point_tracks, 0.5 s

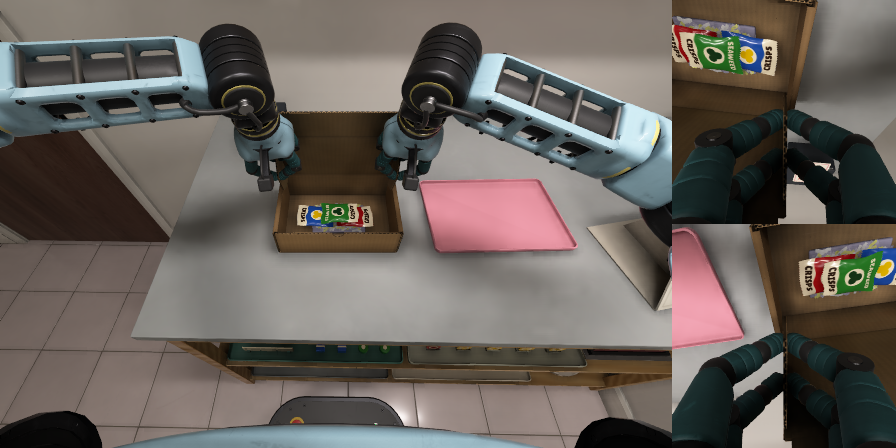R 112 -105 522, 1 24 97, -99 -12 4, 0, tips 19 -5 131, 19 7 131, -19 7 130, -19 -5 130. L -103 -104 522, 0 24 97, -99 11 -2, 0, tips 19 7 130, 19 -5 130, -19 -5 131, -19 7 131. Base. Head 1 55. Camera 1342, 0 -58 -82
0: (415.2, 126.2, 0.405)
1: (403.5, 164.7, 0.521)
2: (392.2, 163.3, 0.522)
3: (0.019, -0.005, 0.131)
4: (0.019, 0.007, 0.131)
5: (-0.019, 0.007, 0.130)
6: (-0.019, -0.005, 0.130)
10: (260.1, 126.9, 0.405)
11: (271.3, 165.0, 0.522)
12: (282.6, 163.8, 0.522)
13: (0.019, 0.007, 0.130)
14: (0.019, -0.005, 0.130)
15: (-0.019, -0.005, 0.131)
16: (-0.019, 0.007, 0.131)
base: (0.000, 0.000, 0.000)
head: (0.010, 0.954)

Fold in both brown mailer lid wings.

0: (414.1, 186.5, 0.412)
1: (402.6, 189.0, 0.531)
2: (391.6, 188.2, 0.531)
3: (0.019, 0.021, 0.113)
4: (0.019, -0.031, 0.101)
5: (-0.019, -0.025, 0.106)
6: (-0.019, 0.027, 0.105)
10: (260.2, 187.1, 0.413)
11: (271.3, 189.4, 0.533)
12: (282.7, 188.7, 0.533)
13: (0.019, -0.015, 0.116)
14: (0.019, 0.029, 0.103)
15: (-0.019, 0.030, 0.102)
16: (-0.019, -0.030, 0.102)
